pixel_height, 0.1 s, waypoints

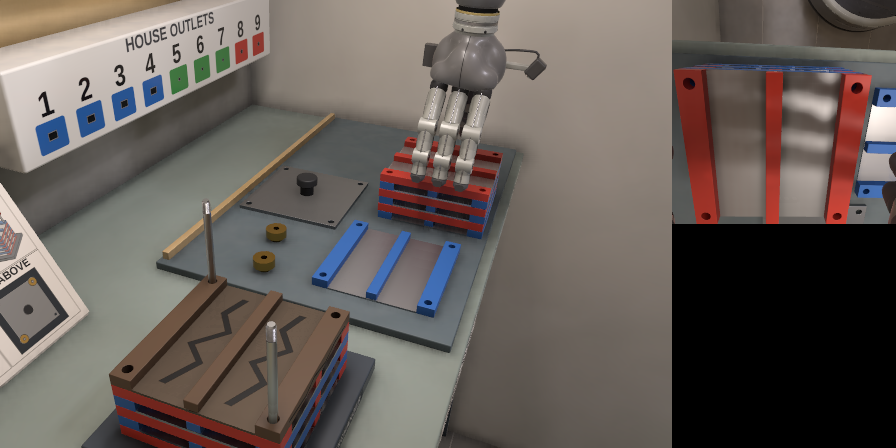R 194 349 817, -1 100 -2, -37 -3 -93, 152, tips 0 -102 170, 30 99 173, 0 98 174, -30 99 173. Base. Camera 462, 2 51 86, 100 -4 0

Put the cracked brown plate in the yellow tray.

R443136152499517500500t500500500i500500500m500500499r500501499 B500500500
